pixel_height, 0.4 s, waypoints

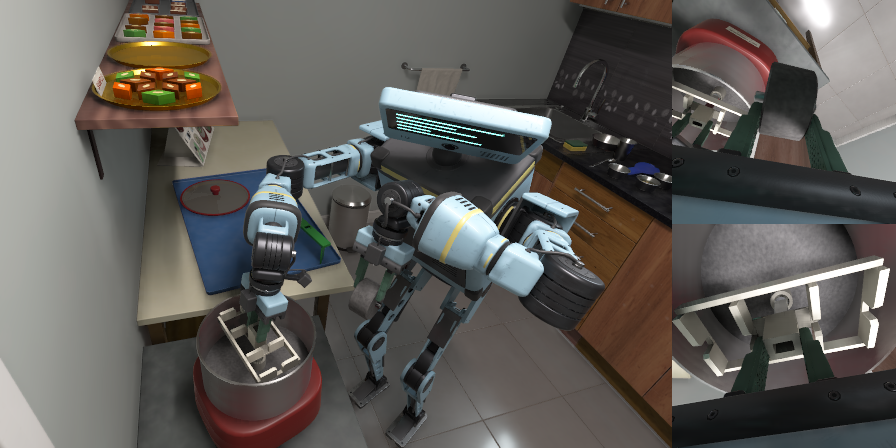R -101 709 581, -14 99 -10, 60 0 -80, 33. L 132 598 619, -16 97 -20, 80 1 -60, 46. Base. Camera 870, 6 58 81, 99 -10 0

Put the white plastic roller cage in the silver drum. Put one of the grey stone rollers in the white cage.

R256338130500500500492 L369286274500500500487 B500500500
